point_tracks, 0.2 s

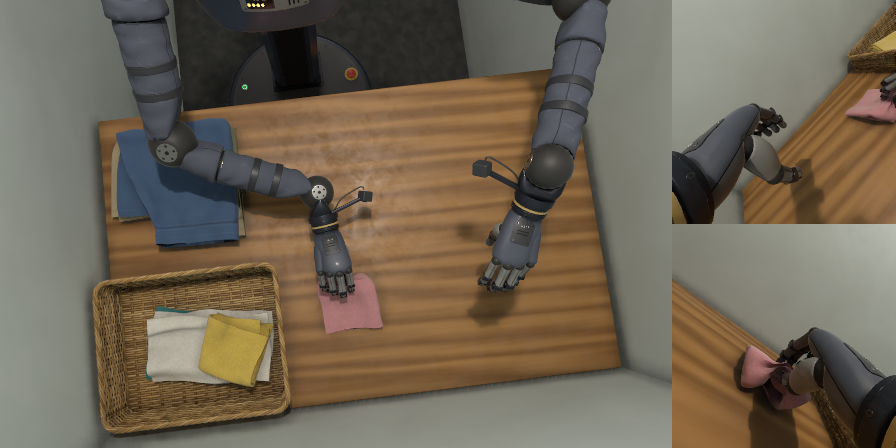R 23 137 1103, 16 73 67, 18 64 -74, 6, tips 14 40 123, 21 60 125, 4 62 126, -13 55 121, -28 56 109. L 290 71 929, -8 39 92, 25 -88 40, 69, tips 15 -5 124, 21 -89 125, 4 -89 125, -13 -89 122, -28 -91 109. Base. Camera 1169, 0 -10 -100
0: (337.0, 246.9, 1.023)
1: (344.2, 279.4, 1.113)
2: (346.5, 287.9, 1.094)
3: (0.014, 0.040, 0.123)
4: (0.021, 0.060, 0.125)
5: (0.004, 0.062, 0.126)
6: (-0.013, 0.055, 0.121)
7: (-0.028, 0.056, 0.109)
10: (513.5, 237.3, 0.818)
11: (489.9, 239.2, 0.946)
12: (484.2, 281.9, 0.911)
13: (0.015, -0.005, 0.124)
14: (0.021, -0.089, 0.125)
15: (0.004, -0.089, 0.125)
16: (-0.013, -0.089, 0.122)
17: (-0.028, -0.091, 0.109)
base: (0.000, 0.000, 0.000)

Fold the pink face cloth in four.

0: (334.7, 237.6, 1.031)
1: (342.3, 271.6, 1.119)
2: (344.0, 277.9, 1.104)
3: (0.017, 0.052, 0.118)
4: (0.021, 0.050, 0.122)
5: (0.004, 0.056, 0.124)
10: (513.4, 237.3, 0.818)
11: (489.8, 239.1, 0.946)
12: (484.2, 282.0, 0.911)
17: (-0.028, -0.091, 0.108)
